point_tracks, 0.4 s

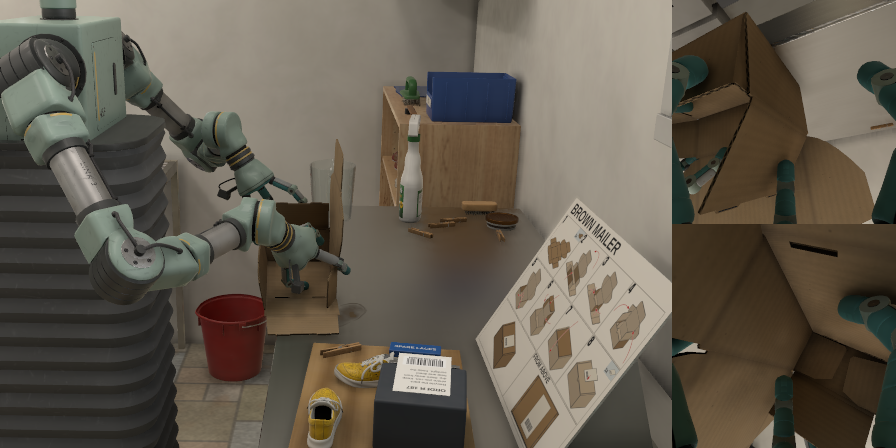R -28 83 1589, 48 37 80, -82 -14 56, 93, tips 0 -55 146, 47 27 146, -48 28 147. L -120 -5 1739, 53 83 17, -10 -14 99, 122, tips 0 68 146, 63 -33 146, -60 -32 147. Base. Camera 1487, 2 -95 -30
0: (290.0, 243.1, 1.494)
1: (344.4, 268.8, 1.558)
2: (298.8, 259.5, 1.621)
3: (0.000, -0.055, 0.146)
4: (0.047, 0.027, 0.146)
5: (-0.048, 0.028, 0.147)
10: (250.5, 174.7, 1.718)
11: (279.4, 216.3, 1.809)
12: (281.3, 225.2, 1.669)
13: (0.000, 0.068, 0.146)
14: (0.063, -0.033, 0.146)
15: (-0.060, -0.032, 0.147)
base: (0.000, 0.000, 0.000)

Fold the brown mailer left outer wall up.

0: (287.9, 248.3, 1.497)
1: (348.3, 274.3, 1.552)
2: (292.8, 264.7, 1.630)
3: (0.000, -0.055, 0.147)
4: (0.083, 0.038, 0.138)
5: (-0.048, 0.027, 0.147)
10: (277.5, 177.7, 1.686)
11: (288.0, 222.4, 1.786)
12: (288.9, 239.7, 1.651)
14: (0.054, -0.037, 0.147)
15: (-0.059, -0.036, 0.147)
base: (0.000, 0.000, -0.001)
